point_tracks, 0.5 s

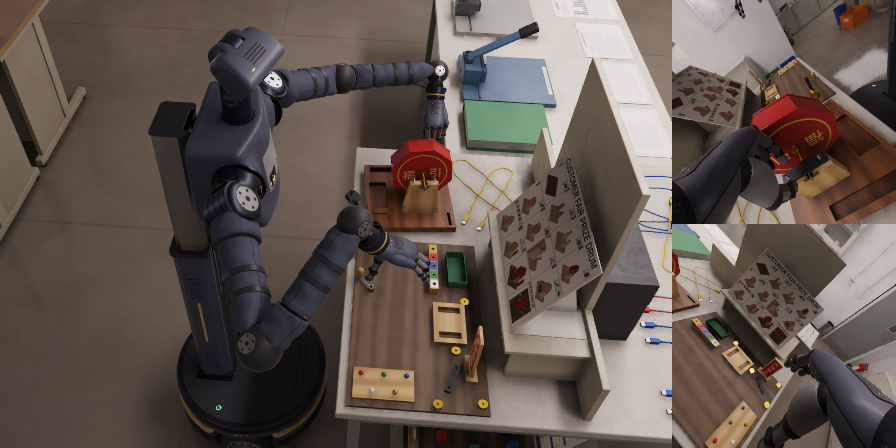R 133 109 1454, -2 69 73, 98 -13 14, 96, tips 15 -12 123, 21 106 124, 4 106 125, -13 107 122, -28 104 102. L 293 -269 2114, -6 71 70, -2 -70 71, 15, tips 15 -26 124, 15 -69 126, 7 -44 74, -10 -40 66, -22 -39 59. Base. Camera 1535, 2 -69 -73
0: (399.6, 235.5, 1.367)
1: (369.4, 275.3, 1.445)
2: (419.7, 268.2, 1.462)
3: (0.015, -0.012, 0.123)
4: (0.021, 0.106, 0.124)
5: (0.004, 0.106, 0.125)
6: (-0.013, 0.107, 0.122)
7: (-0.028, 0.104, 0.102)
10: (431.6, 109.4, 2.030)
11: (424.7, 136.9, 2.126)
12: (426.0, 143.6, 2.101)
13: (0.015, -0.026, 0.124)
14: (0.015, -0.069, 0.126)
15: (0.007, -0.044, 0.074)
16: (-0.010, -0.040, 0.066)
17: (-0.022, -0.039, 0.059)
base: (0.000, 0.000, 0.000)

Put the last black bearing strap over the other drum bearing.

0: (399.5, 235.6, 1.367)
1: (369.3, 275.4, 1.445)
2: (419.6, 268.2, 1.462)
10: (432.3, 101.2, 2.018)
11: (425.3, 129.4, 2.114)
12: (426.6, 135.9, 2.089)
14: (0.014, -0.068, 0.126)
17: (-0.021, -0.039, 0.059)
